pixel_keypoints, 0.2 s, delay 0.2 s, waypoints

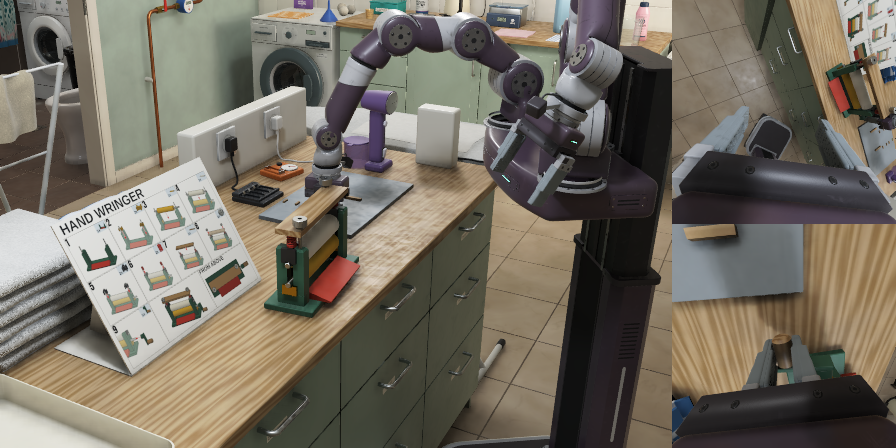R -21 2 1928, 0 92 40, 93 14 -33, 24. L 304 -71 1349, -45 80 38, -45 -58 68, 94. Base. Camera 836, 0 -92 -40

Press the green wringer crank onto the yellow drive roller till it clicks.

R493438503486507502500509503 L720343501660407501701463501 B500499500
